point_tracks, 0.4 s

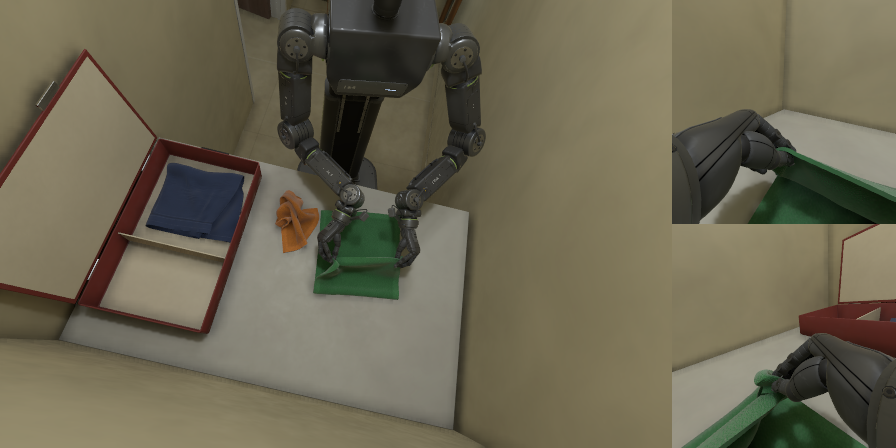R -14 106 1040, 9 95 29, -89 20 -40, 1, tips 12 32 105, 19 44 106, 4 46 107, -10 38 102, -23 40 92. L 191 123 1056, -53 78 34, -64 -63 45, 0, tips 10 -36 105, 19 -44 106, 2 -44 106, -10 -38 102, -23 -40 92. Base. Camera 1097, 10 -35 -93
0: (326.8, 220.1, 1.005)
1: (333.5, 256.3, 1.044)
2: (327.6, 257.9, 1.035)
3: (0.012, 0.032, 0.105)
4: (0.019, 0.044, 0.106)
5: (0.004, 0.046, 0.107)
6: (-0.010, 0.038, 0.102)
7: (-0.023, 0.040, 0.092)
10: (418.9, 232.9, 1.015)
11: (393.3, 260.0, 1.060)
12: (397.9, 264.3, 1.051)
13: (0.010, -0.036, 0.105)
14: (0.019, -0.044, 0.106)
15: (0.002, -0.044, 0.106)
16: (-0.010, -0.038, 0.102)
17: (-0.023, -0.040, 0.092)
base: (0.000, 0.000, 0.000)

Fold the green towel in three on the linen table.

0: (326.7, 217.9, 1.026)
1: (333.2, 253.4, 1.065)
2: (327.5, 255.0, 1.057)
3: (0.018, 0.068, 0.083)
4: (0.014, 0.020, 0.094)
5: (0.004, 0.033, 0.100)
7: (-0.023, 0.039, 0.092)
10: (417.2, 230.1, 1.035)
11: (392.2, 256.7, 1.081)
12: (396.6, 261.0, 1.072)
13: (0.018, -0.074, 0.082)
14: (0.015, -0.022, 0.095)
15: (0.004, -0.032, 0.099)
17: (-0.023, -0.041, 0.092)
